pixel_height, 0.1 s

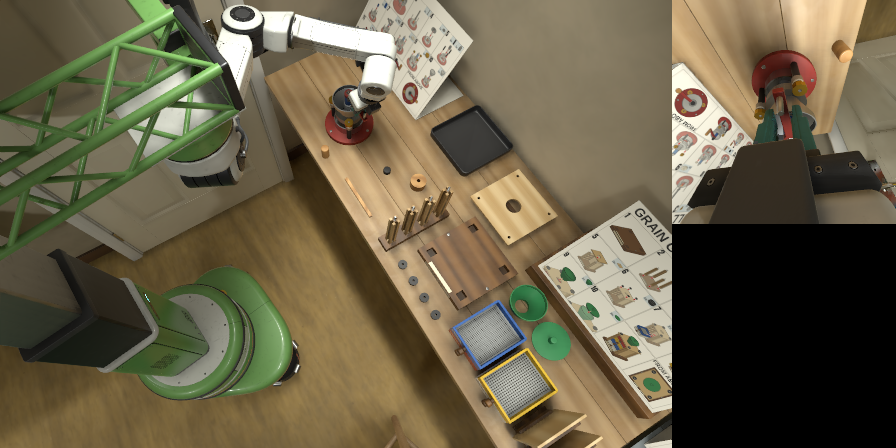R 28 1036 766, -17 94 30, -87 0 -48, 22. Base. Camera 1203, -4 93 37, 100 4 0

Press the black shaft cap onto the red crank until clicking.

R360107167500500500505 B500500500
